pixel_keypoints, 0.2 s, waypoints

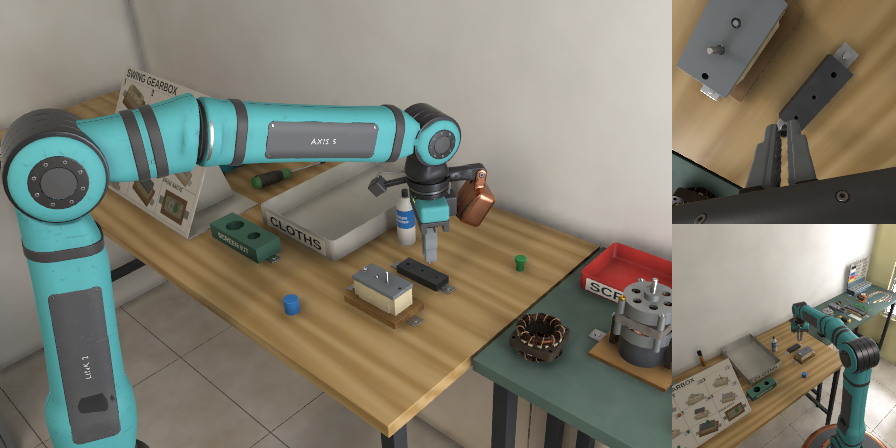R 164 49 1201, 9 85 52, -8 -51 85, 8. Camera 762, -9 -85 -52

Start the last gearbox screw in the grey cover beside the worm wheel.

R585453491590547495582540487
